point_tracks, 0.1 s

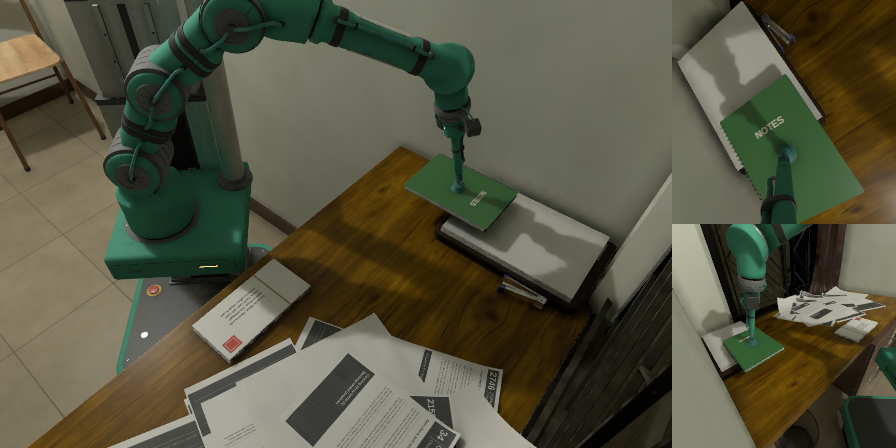R 281 -77 1085, 25 67 70, -88 46 -13, 0. Camera 833, 0 -68 -74
0: (455.3, 147.6, 1.001)
1: (462.9, 187.1, 1.086)
2: (455.4, 191.1, 1.083)

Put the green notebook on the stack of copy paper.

0: (476.8, 155.9, 0.982)
1: (483.9, 195.4, 1.066)
2: (476.3, 199.5, 1.064)
